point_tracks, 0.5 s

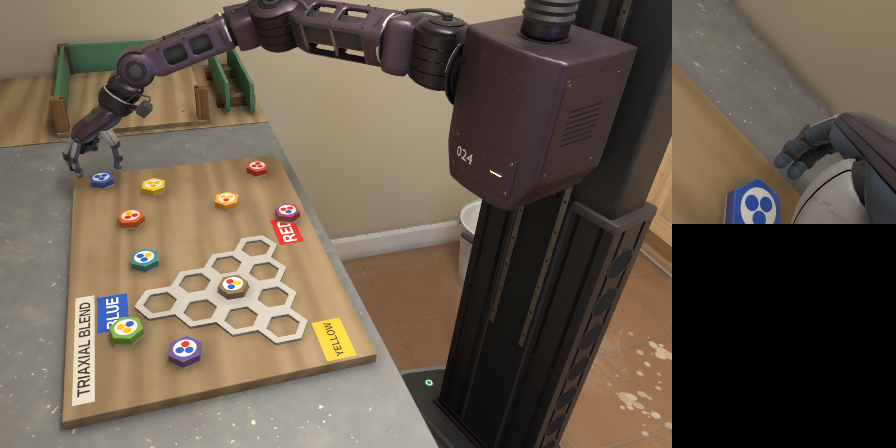R -441 -106 1122, -5 82 58, -90 21 -37, 54, tips 12 6 105, 20 72 105, 6 72 105, -8 34 56, -18 33 50. Base. Camera 632, 5 -82 -57
0: (84.7, 106.0, 1.052)
1: (117.7, 162.5, 1.135)
2: (76.1, 169.5, 1.108)
3: (0.012, 0.006, 0.105)
4: (0.020, 0.072, 0.105)
5: (0.006, 0.072, 0.105)
6: (-0.008, 0.034, 0.056)
7: (-0.018, 0.033, 0.050)
base: (0.000, 0.000, 0.000)

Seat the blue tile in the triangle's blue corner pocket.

0: (86.4, 113.9, 1.060)
1: (116.5, 170.0, 1.141)
2: (80.3, 176.2, 1.117)
3: (0.012, 0.010, 0.105)
4: (0.020, 0.067, 0.105)
5: (0.006, 0.067, 0.105)
